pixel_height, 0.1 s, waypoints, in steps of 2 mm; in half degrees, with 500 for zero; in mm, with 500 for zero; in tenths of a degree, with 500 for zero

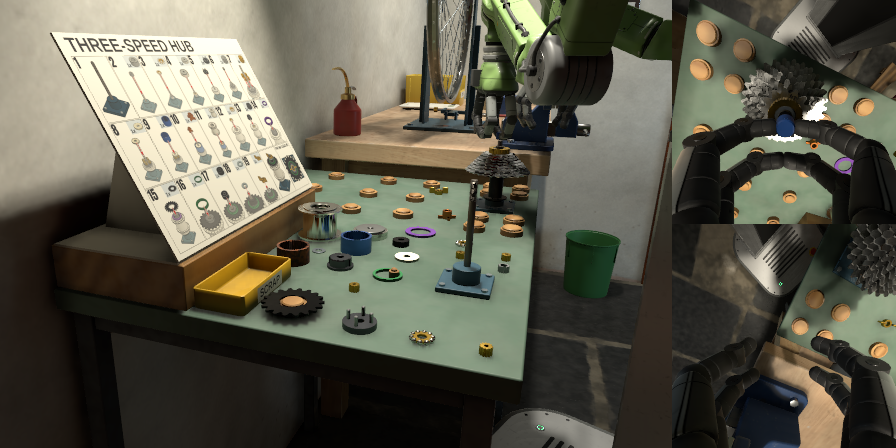R 464 150 1253, 0 100 0, -99 0 -13, 56, tips 19 -36 147, 18 36 147, -18 36 146, -18 -36 146. L 310 169 1112, 0 100 0, 4 0 -100, 12, tips 18 15 131, 18 -13 131, -18 -6 130, -18 6 130. Base. Camera 1111, 0 30 95, 100 -1 0

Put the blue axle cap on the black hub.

R543121480500500500499t500500500i500500500m500500500r500499500 L490141468500501500488t500494497i500510495m500507496r500493496 B500500501
